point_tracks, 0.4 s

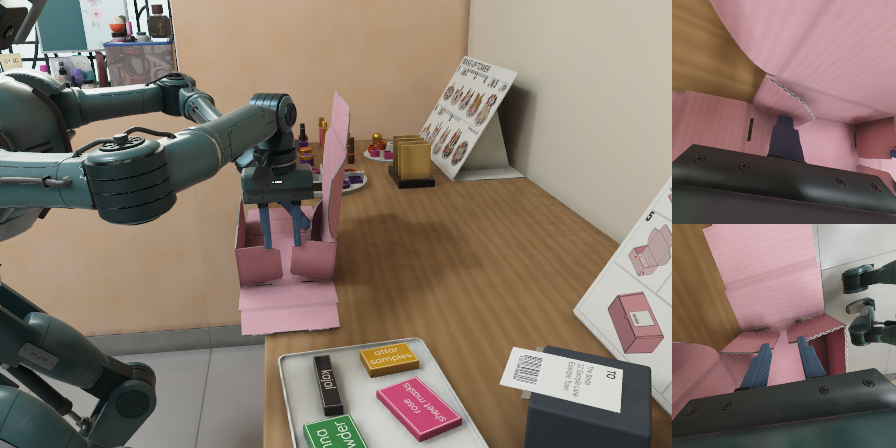R -88 25 988, 5 93 37, -99 8 -7, 37. L -60 -1 1174, 66 75 5, 0 7 -100, 0. Base. Camera 1259, -3 -93 -36
0: (275.5, 168.3, 0.945)
1: (298.8, 236.7, 0.991)
2: (264.4, 239.6, 0.986)
10: (263.7, 176.4, 1.168)
11: (304.3, 222.7, 1.164)
12: (304.8, 222.0, 1.184)
base: (0.000, 0.000, 0.000)

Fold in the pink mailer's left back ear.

0: (276.5, 180.2, 0.949)
1: (299.6, 248.5, 0.994)
2: (262.5, 250.9, 0.989)
10: (252.2, 156.8, 1.168)
11: (288.7, 206.3, 1.165)
12: (289.4, 205.9, 1.185)
